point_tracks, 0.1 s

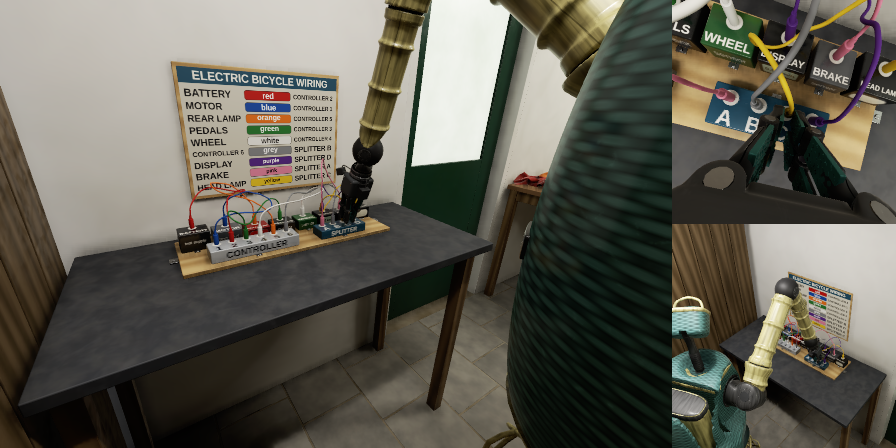R 37 -31 978, -23 75 62, 85 -16 50, 12. Base. Camera 408, 3 -93 -37
0: (356.1, 182.7, 0.904)
1: (342.2, 214.1, 0.971)
2: (350.2, 212.7, 0.986)
base: (0.000, 0.000, 0.000)

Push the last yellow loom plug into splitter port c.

0: (355.3, 185.8, 0.909)
1: (343.4, 217.1, 0.977)
2: (348.4, 216.2, 0.987)
